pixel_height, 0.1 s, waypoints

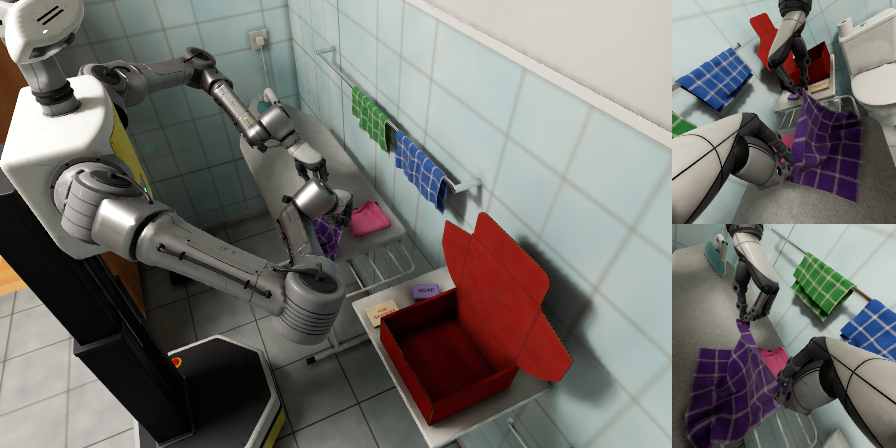R -44 833 857, 3 100 6, 45 -7 89, 0, tips 18 48 133, 25 60 136, 7 58 135, -11 54 131. L -119 846 1033, 6 100 -4, -85 7 52, 0, tips 19 -51 132, 26 -61 136, 6 -56 133, -11 -55 131. Base. Camera 999, -4 70 71, 100 6 0

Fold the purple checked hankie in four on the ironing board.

R338223158500499499500t501516493i498488495m500495498r500501500 L315187146500506500500t501488494i497513495m500500500r500500500 B500500500
